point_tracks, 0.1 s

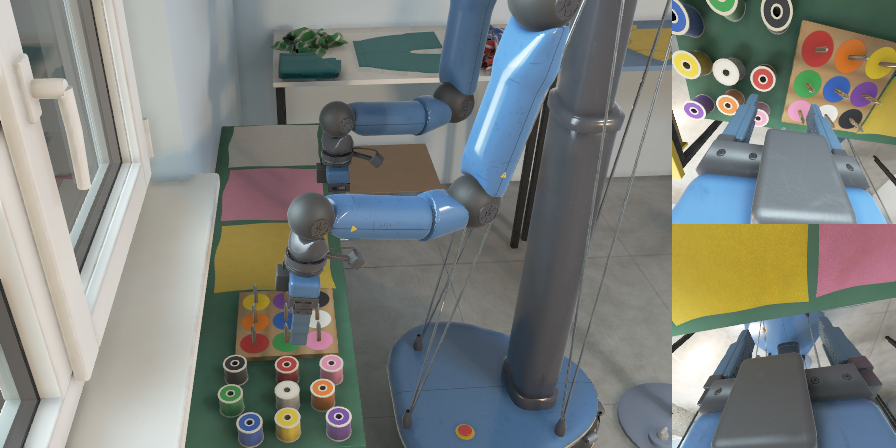R 3 -34 1619, 0 83 55, -7 -55 83, 94. L -66 172 1250, -12 83 55, -7 -56 83, 71. Base. Camera 1682, 0 -83 -55
0: (336.2, 161.6, 1.552)
1: (338.2, 222.0, 1.571)
2: (334.7, 195.1, 1.666)
10: (303.8, 266.7, 1.184)
11: (296.5, 304.4, 1.287)
12: (297.7, 339.1, 1.212)
base: (0.000, 0.000, 0.000)

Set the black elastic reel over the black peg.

0: (336.3, 161.5, 1.552)
1: (338.2, 221.9, 1.571)
2: (334.7, 195.1, 1.666)
10: (288.5, 278.0, 1.178)
11: (278.0, 316.1, 1.277)
12: (277.6, 348.7, 1.208)
